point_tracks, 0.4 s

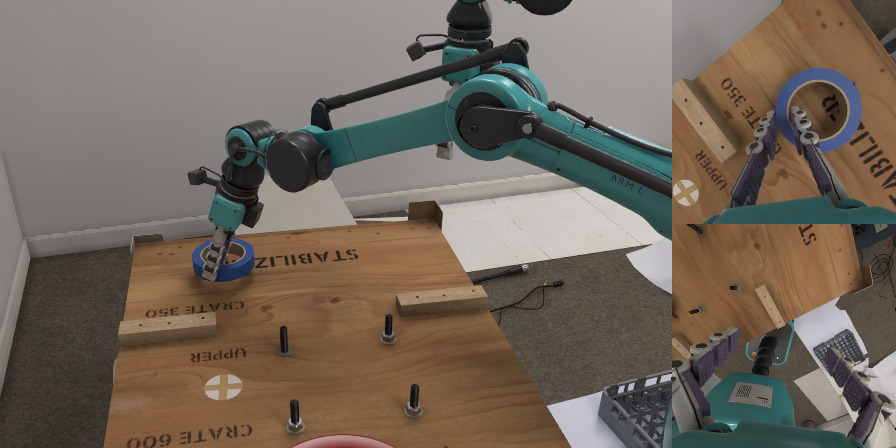R 197 -127 1130, 1 87 48, 50 -42 75, 116. L -214 73 1254, -32 78 54, 27 -47 84, 19. Camera 870, 0 -87 -48
0: (465.3, 69.2, 1.072)
1: (442.5, 158.3, 1.079)
2: (474.4, 129.3, 1.181)
10: (230.2, 210.5, 1.190)
11: (218.1, 258.6, 1.271)
12: (209.0, 270.0, 1.238)

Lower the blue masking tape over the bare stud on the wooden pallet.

0: (465.8, 69.1, 1.072)
1: (442.8, 158.1, 1.079)
2: (474.7, 129.3, 1.181)
10: (246.2, 196.5, 1.099)
11: (229.8, 252.0, 1.172)
12: (225.0, 258.2, 1.155)
